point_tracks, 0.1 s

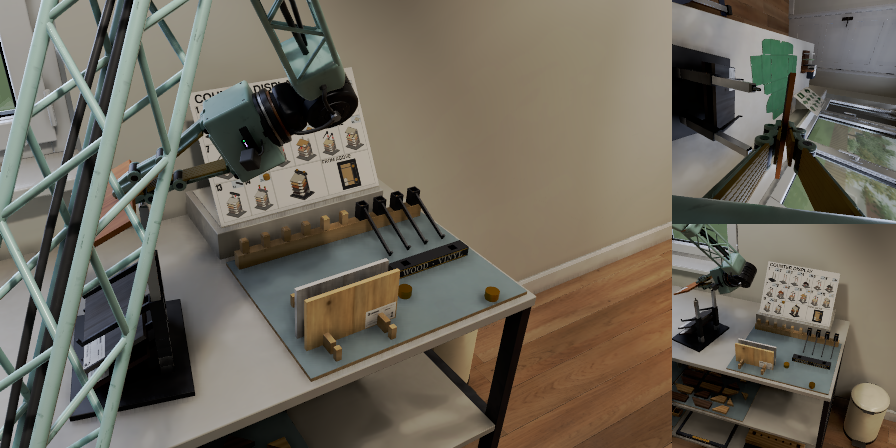R -321 -53 970, -89 43 10, -41 -70 -59, 8. Base. Camera 809, 2 -85 -53
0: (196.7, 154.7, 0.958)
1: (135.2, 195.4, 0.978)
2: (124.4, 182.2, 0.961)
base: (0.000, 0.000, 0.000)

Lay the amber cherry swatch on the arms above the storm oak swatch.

0: (185.9, 185.3, 0.978)
1: (124.6, 223.3, 0.996)
2: (116.9, 214.5, 0.984)
